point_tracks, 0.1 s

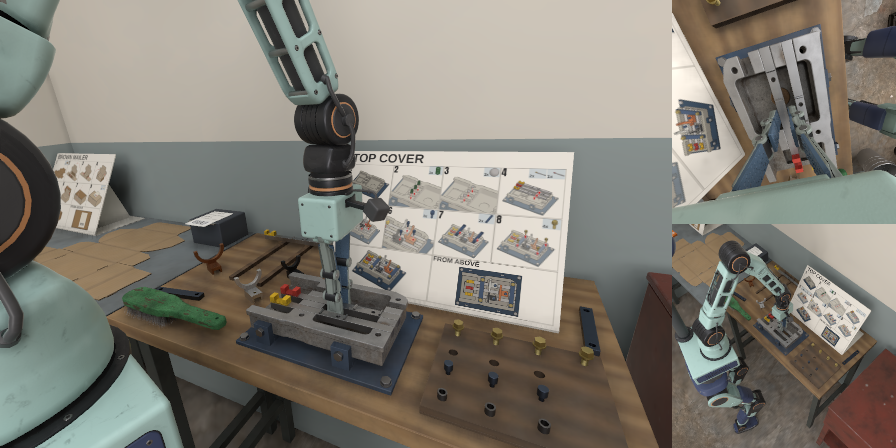R 5 123 557, 6 94 34, -45 33 -83, 18. Base. Camera 360, -6 -94 -34
0: (333.1, 229.6, 0.517)
1: (342.7, 292.2, 0.573)
2: (332.6, 303.9, 0.541)
base: (0.000, 0.000, 0.000)

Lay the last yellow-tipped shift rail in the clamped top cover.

0: (333.0, 227.1, 0.515)
1: (343.9, 288.6, 0.576)
2: (330.8, 303.6, 0.535)
